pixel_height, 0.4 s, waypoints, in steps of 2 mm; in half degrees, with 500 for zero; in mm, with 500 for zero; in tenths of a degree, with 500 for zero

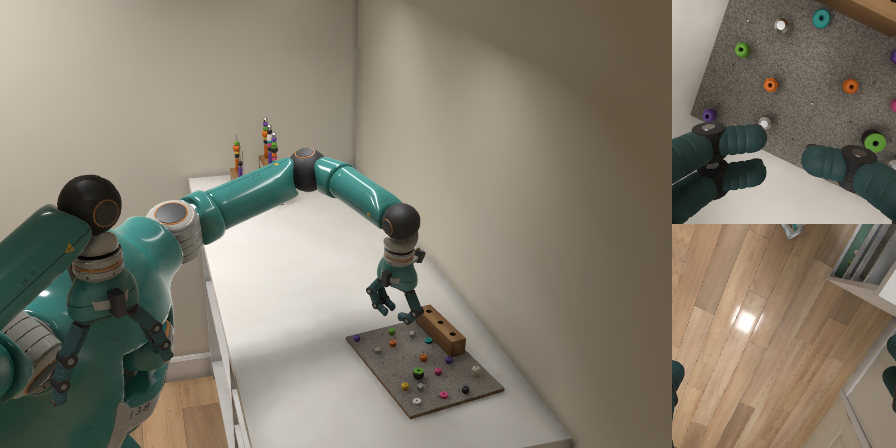R -289 606 833, -1 100 0, 71 0 70, 126, tips 0 -75 146, 12 74 147, -12 74 147. L 124 862 1372, -1 99 15, 72 11 -69, 20, tips 0 19 129, 12 -18 131, -12 -18 131. Base. Camera 1772, 0 43 90, 100 0 0

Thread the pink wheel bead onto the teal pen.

R112368583 L422348442503550508501t500500500i500500500m500501500
